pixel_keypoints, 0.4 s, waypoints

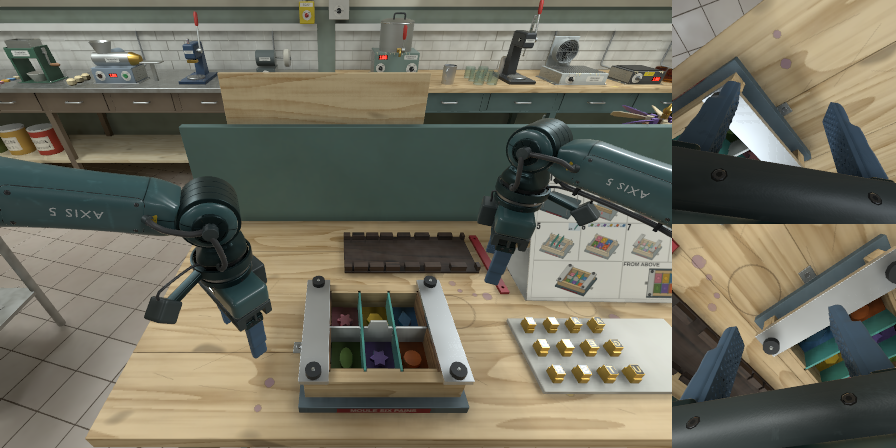R 268 63 557, 0 80 60, -37 55 -75, 70. L -135 155 475, 1 81 59, -70 -42 58, 69. Base. Head 0 36. Camera 594, 0 -81 -59

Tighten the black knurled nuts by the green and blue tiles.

R762456317719533351728594329 L314538461324615457365658475 B500500500
